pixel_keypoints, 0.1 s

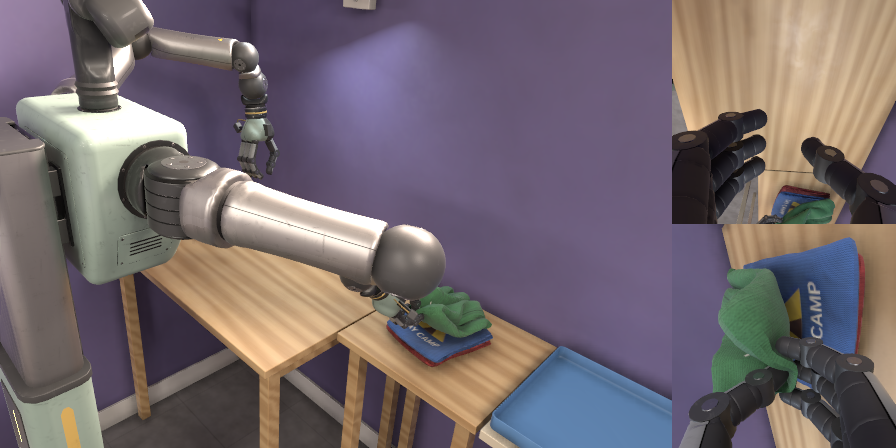R 180 200 1187, 58 44 69, -58 81 -3, 0, tips 0 -5 143, 23 3 144, 0 13 148, -23 2 144. L -207 -150 1435, 6 95 32, 71 -26 66, 29, tips 0 24 145, 23 -23 147, 0 -23 147, -23 -23 147. Base. Camera 788, 6 -90 -43

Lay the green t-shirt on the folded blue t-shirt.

R547610502576630502570641502t500509495i500498499m500487495r500500500 L421355500432416498420421502t500500500i500500500m500500500r500500500 B500500500
